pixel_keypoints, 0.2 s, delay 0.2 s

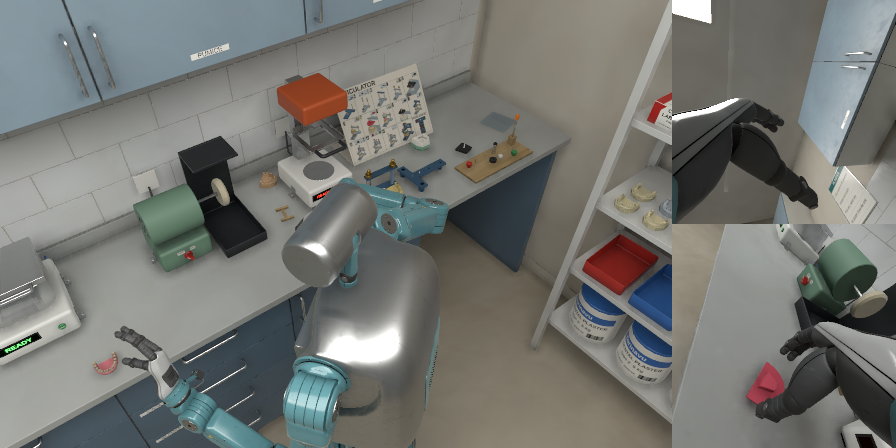R -68 48 1784, 3 72 70, -100 2 2, 77, tips 15 1 124, 24 93 125, 6 93 125. L -467 275 1167, -92 -38 12, -21 71 67, 96, tips 15 12 123, 21 -106 124, 4 -106 125. Base. Camera 2232, -3 -72 -70

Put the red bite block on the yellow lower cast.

R477493513492530513467530513t500500500i500500500m500500500 L337716500
